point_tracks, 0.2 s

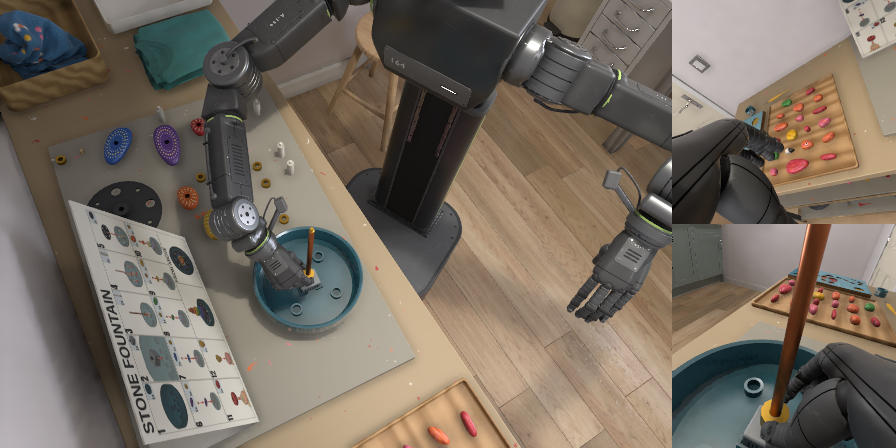R -59 100 1072, 39 22 89, 47 78 -40, 9, tips 13 24 104, 13 53 105, 6 37 52, -8 36 47, -19 35 43. L 390 94 829, -7 47 88, 55 -71 43, 81, tips 13 10 103, 18 -89 104, 3 -90 105, -11 -90 102, -24 -88 86. Base. Camera 1068, 7 -47 -88
0: (276.9, 263.6, 0.965)
1: (302.5, 267.1, 1.078)
2: (309.0, 278.7, 1.066)
3: (0.013, 0.024, 0.104)
4: (0.013, 0.053, 0.105)
5: (0.006, 0.037, 0.052)
6: (-0.008, 0.036, 0.047)
7: (-0.019, 0.035, 0.043)
10: (628.8, 250.3, 0.723)
11: (596.9, 259.2, 0.850)
12: (574.1, 308.5, 0.807)
13: (0.013, 0.010, 0.103)
14: (0.018, -0.089, 0.104)
15: (0.003, -0.090, 0.105)
16: (-0.011, -0.090, 0.102)
17: (-0.024, -0.088, 0.086)
base: (0.000, 0.000, 0.000)

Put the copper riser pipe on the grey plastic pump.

0: (277.0, 265.1, 0.970)
1: (303.5, 270.1, 1.081)
2: (307.9, 278.3, 1.073)
3: (0.016, 0.051, 0.093)
4: (0.019, 0.024, 0.091)
7: (-0.018, 0.035, 0.043)
10: (628.7, 250.2, 0.723)
11: (596.9, 259.2, 0.850)
12: (574.1, 308.5, 0.807)
